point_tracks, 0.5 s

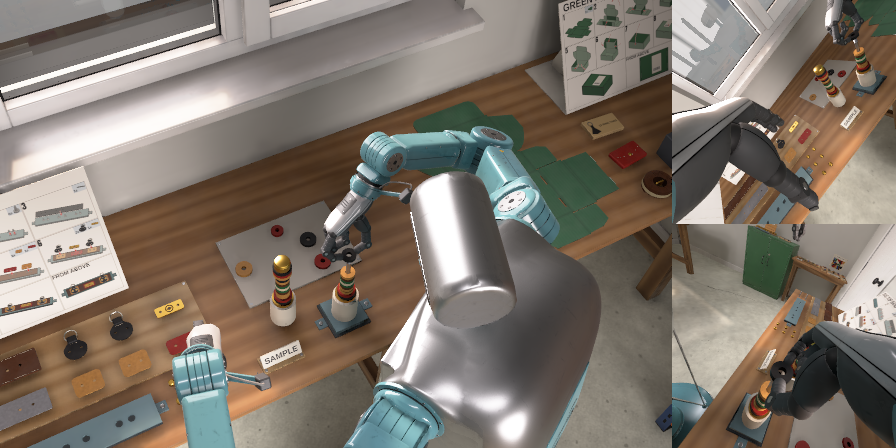R 25 66 1599, 11 81 57, -90 33 -29, 13, tips 17 27 106, 17 66 108, 6 44 66. L -201 237 1306, -5 59 81, 22 79 -57, 96, tips 15 12 123, 21 -106 124, 4 -106 125. Base. Camera 1558, 4 -59 -81
0: (341.1, 206.7, 1.530)
1: (355.0, 253.5, 1.604)
2: (340.2, 259.1, 1.594)
3: (0.017, 0.027, 0.106)
4: (0.017, 0.066, 0.108)
5: (0.006, 0.044, 0.066)
10: (205.3, 333.1, 1.209)
11: (216.5, 401.0, 1.273)
12: (206.8, 337.1, 1.338)
13: (0.015, 0.012, 0.123)
14: (0.021, -0.106, 0.124)
15: (0.004, -0.106, 0.125)
base: (0.000, 0.000, 0.000)

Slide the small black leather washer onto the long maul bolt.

0: (340.3, 221.4, 1.565)
1: (353.5, 266.7, 1.638)
2: (340.1, 271.9, 1.629)
3: (0.017, 0.029, 0.105)
4: (0.017, 0.063, 0.107)
10: (205.1, 332.9, 1.209)
11: (216.3, 400.9, 1.273)
12: (206.6, 337.0, 1.339)
